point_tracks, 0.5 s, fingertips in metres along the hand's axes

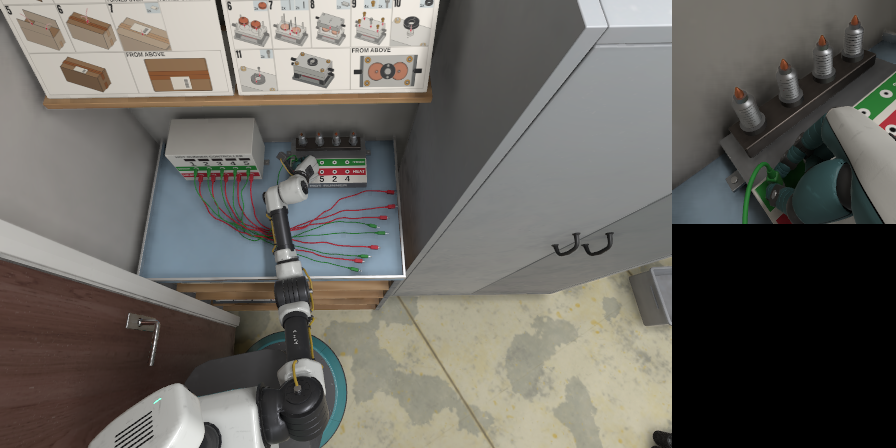R -135 -219 1291, -46 -26 85, 81 -52 27, 0, tips 15 37 124, 16 58 125, 7 45 62, -10 43 56, -22 42 51. Base. Camera 2094, -1 -34 -94
0: (310.2, 165.3, 1.189)
1: (294.2, 162.2, 1.288)
2: (298.9, 159.5, 1.293)
3 thumb: (0.015, 0.037, 0.124)
4 index: (0.016, 0.058, 0.125)
5 middle: (0.007, 0.045, 0.062)
6 ring: (-0.010, 0.043, 0.056)
7 little: (-0.022, 0.042, 0.051)
base: (0.000, 0.000, 0.000)

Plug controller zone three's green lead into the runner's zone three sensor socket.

0: (313.1, 160.5, 1.153)
1: (301.2, 164.0, 1.264)
2: (308.1, 158.5, 1.269)
3 thumb: (0.015, 0.028, 0.124)
4 index: (0.015, 0.065, 0.125)
5 middle: (0.007, 0.044, 0.068)
6 ring: (-0.010, 0.040, 0.062)
7 little: (-0.021, 0.040, 0.055)
base: (0.000, 0.000, -0.001)
